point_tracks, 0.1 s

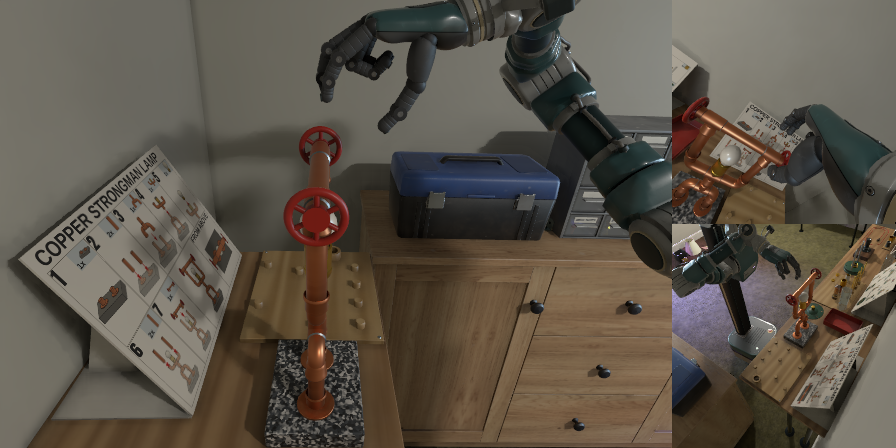R 25 -134 459, -48 78 41, -88 -41 -25, 60, tips 15 9 124, 23 84 125, 6 84 125, -10 40 66, -22 39 59. Base. Camera 1327, 3 -88 -46
0: (416.9, -1.7, 0.410)
1: (387.2, 121.3, 0.469)
2: (326.3, 87.3, 0.449)
3: (0.015, 0.009, 0.124)
4: (0.023, 0.084, 0.125)
5: (0.006, 0.084, 0.125)
6: (-0.010, 0.040, 0.066)
7: (-0.022, 0.039, 0.059)
base: (0.000, 0.000, 0.000)

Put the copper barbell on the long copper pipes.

0: (423.7, -11.3, 0.439)
1: (395.2, 105.5, 0.499)
2: (338.4, 73.1, 0.479)
4: (0.024, 0.084, 0.125)
5: (0.006, 0.085, 0.125)
7: (-0.021, 0.040, 0.059)
